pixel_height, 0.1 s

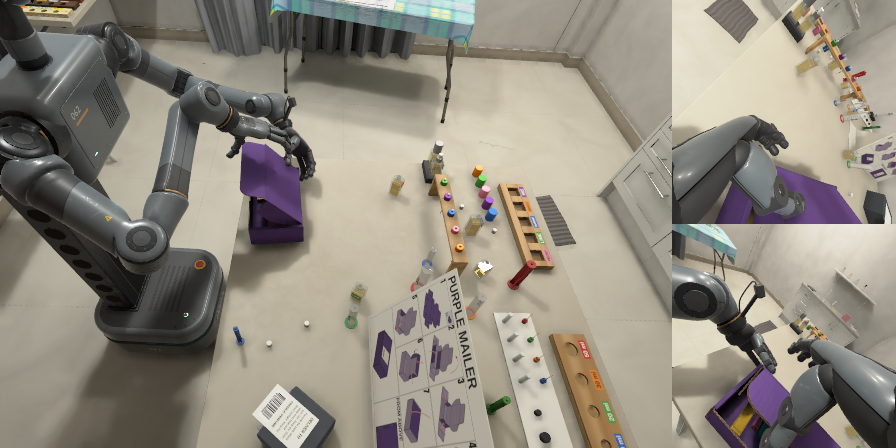R -169 741 799, 4 100 2, 95 -4 31, 96, tips 17 -29 112, 31 124 112, 6 125 113, -20 125 109. L -62 846 845, 2 17 -99, -71 -69 -13, 66, tips 17 -5 123, 27 -88 125, 6 -88 124, -16 -89 121. Base. Camera 941, 5 80 60, 100 -6 0

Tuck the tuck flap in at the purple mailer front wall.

R258152192500500500500t500499498i500500500m500501500r500500500 L298167094500500500501t500500500i500500500m500500500r500500500 B500500500
